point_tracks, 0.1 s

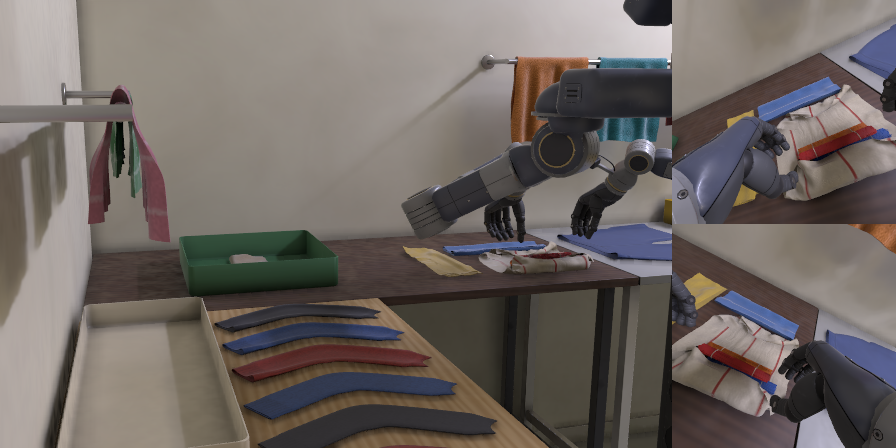R 627 20 1894, -24 97 9, -26 -16 95, 33, tips 15 23 124, 21 71 125, 4 70 125, -13 71 122, -27 73 109. L 441 28 1847, 25 94 26, 34 16 -93, 33, tips 15 -23 124, 21 -71 125, 4 -70 125, -12 -71 122, -27 -74 109. Base. Camera 468, 0 -98 -19
0: (595.2, 184.9, 1.883)
1: (588.4, 232.6, 1.868)
2: (576.3, 229.2, 1.919)
3: (0.015, 0.023, 0.124)
4: (0.021, 0.071, 0.125)
5: (0.004, 0.070, 0.125)
6: (-0.013, 0.071, 0.122)
7: (-0.027, 0.073, 0.109)
10: (504.3, 188.3, 1.817)
11: (519.6, 236.2, 1.823)
12: (507.5, 232.4, 1.872)
13: (0.015, -0.023, 0.124)
14: (0.021, -0.071, 0.125)
15: (0.004, -0.070, 0.125)
16: (-0.012, -0.071, 0.122)
17: (-0.027, -0.074, 0.109)
base: (0.000, 0.000, 0.000)

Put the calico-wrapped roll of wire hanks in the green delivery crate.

0: (593.7, 188.9, 1.886)
1: (588.2, 236.5, 1.869)
2: (576.8, 233.9, 1.917)
3: (0.015, 0.027, 0.124)
4: (0.021, 0.069, 0.125)
5: (0.004, 0.069, 0.125)
6: (-0.013, 0.070, 0.122)
7: (-0.027, 0.072, 0.109)
10: (505.8, 192.3, 1.821)
11: (520.7, 239.8, 1.831)
12: (507.5, 236.8, 1.874)
13: (0.015, -0.026, 0.124)
14: (0.021, -0.070, 0.125)
15: (0.004, -0.069, 0.125)
16: (-0.012, -0.070, 0.122)
17: (-0.027, -0.072, 0.109)
